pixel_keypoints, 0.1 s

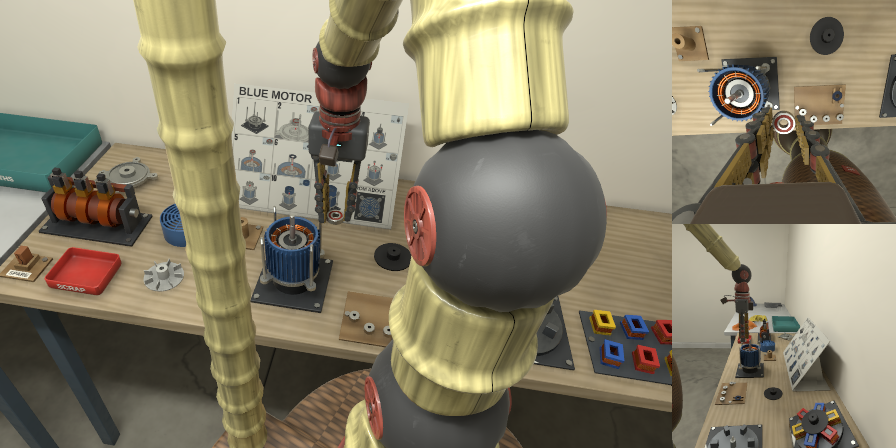R 0 -28 896, -3 75 66, 99 13 -10, 30. Base. Camera 1614, 4 -75 -66

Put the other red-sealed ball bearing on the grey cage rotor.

R473379521463460519483464520 B500500500
